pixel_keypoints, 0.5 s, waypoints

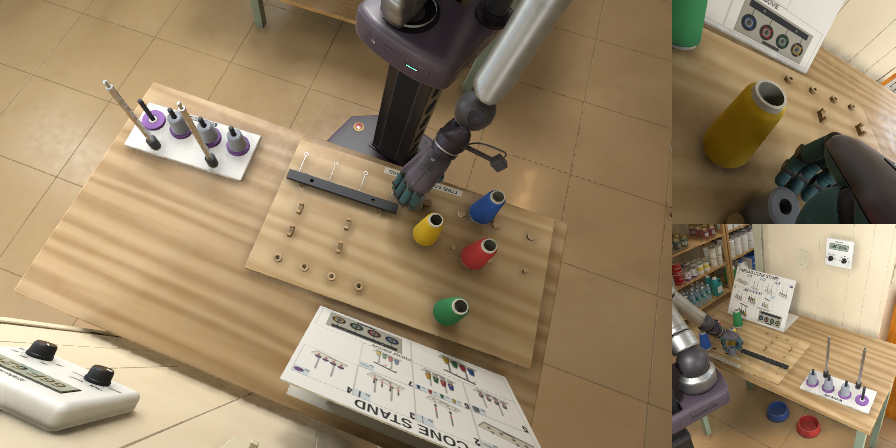R 192 -64 899, -2 34 94, -72 65 -24, 39, tips 15 19 124, 21 74 125, 4 73 126, -12 75 122, -27 76 109. Base. Camera 871, 2 -34 -94

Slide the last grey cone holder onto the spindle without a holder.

R593424503585451500575466505t500503500i500493500m500495499r500490500l500491500 B500500500
